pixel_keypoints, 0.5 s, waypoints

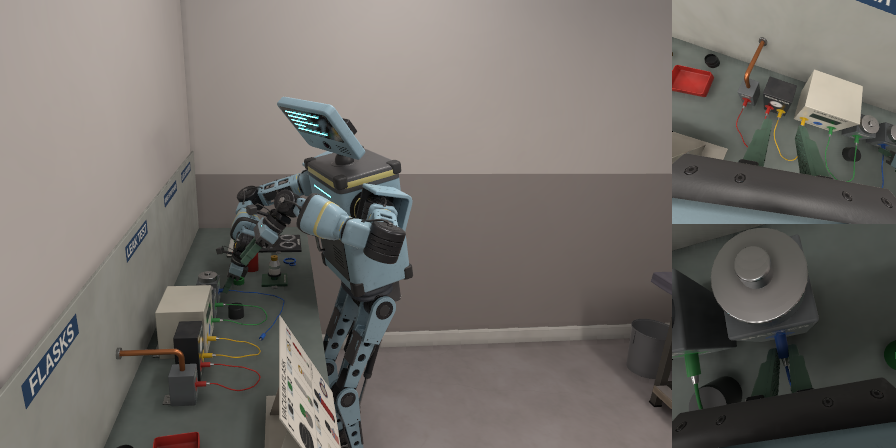R -431 254 2056, -44 86 26, -11 -33 94, 13. L -268 100 1545, -64 76 11, -21 -32 92, 31. Base. Camera 1776, 2 -95 -32

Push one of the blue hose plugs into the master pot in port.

R402557500390599497390591503 L434503500409544500409554500 B500500500
